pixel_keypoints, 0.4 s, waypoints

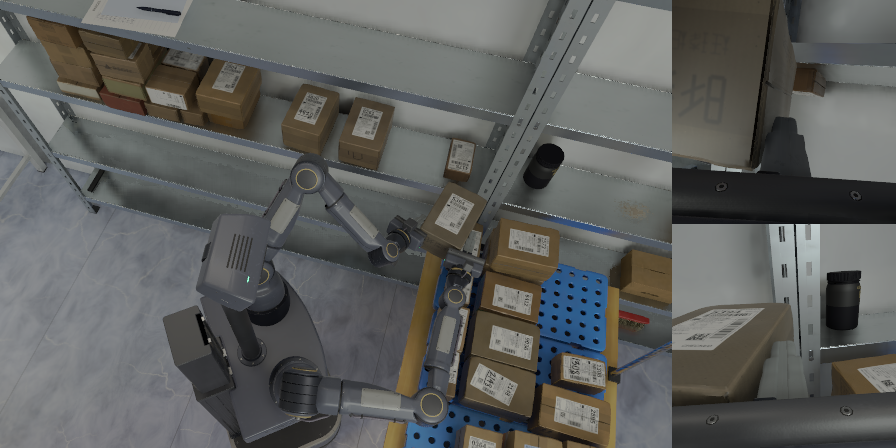R 420 38 1654, 37 -83 43, 93 33 -17, 0. L 270 -15 1675, 61 -45 66, -77 -54 34, 0. Base. Camera 2583, 2 -48 -87

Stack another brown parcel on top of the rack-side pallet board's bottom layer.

R625567493629513493638517492 L572522490590494490595499489 B500500500
